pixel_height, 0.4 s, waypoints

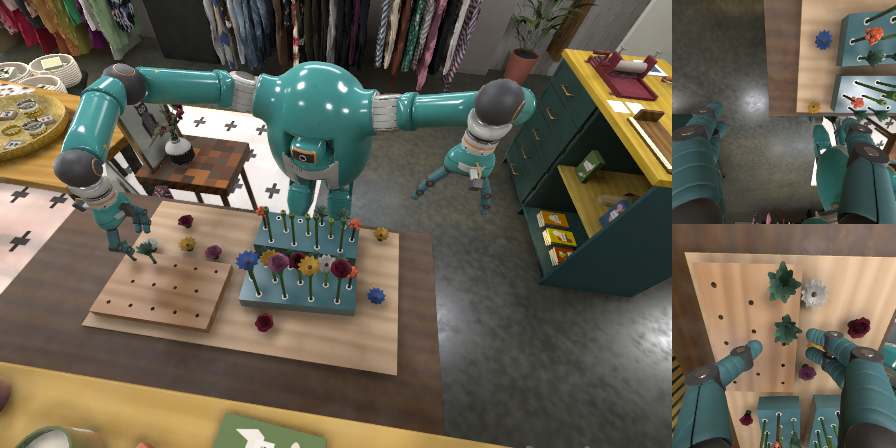R -474 664 447, 0 100 0, 6 0 100, 48, tips 0 -33 145, 12 32 146, -12 32 146. L 279 499 464, 0 100 0, -98 0 19, 126, tips 0 75 145, 12 -74 147, -12 -74 147. Base. Camera 823, 4 79 61, 100 -5 0

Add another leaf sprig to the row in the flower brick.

R143248111500500500491t500505500i500495500m500496500 L449199324 B500500500
